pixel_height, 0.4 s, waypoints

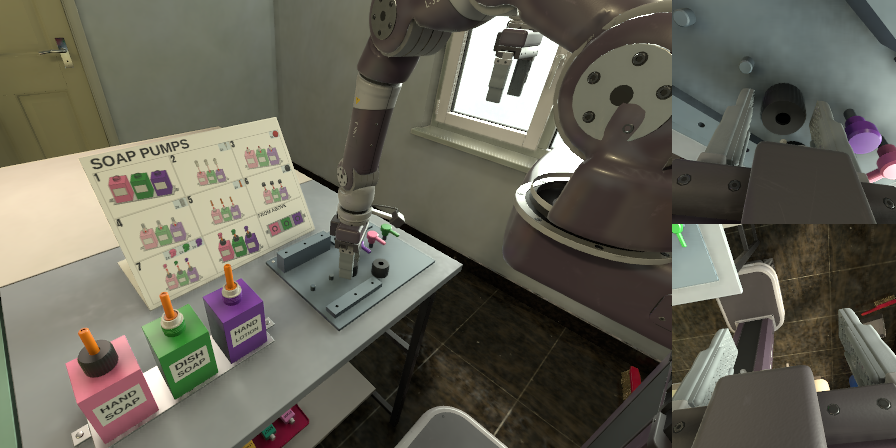R 380 157 783, 0 100 0, 73 0 68, 94. L 54 497 586, 0 100 0, 30 0 95, 53. Base. Camera 519, 3 55 83, 100 -5 0

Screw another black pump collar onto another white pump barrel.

R504092362500500500500 L349264021500500500500 B500500500
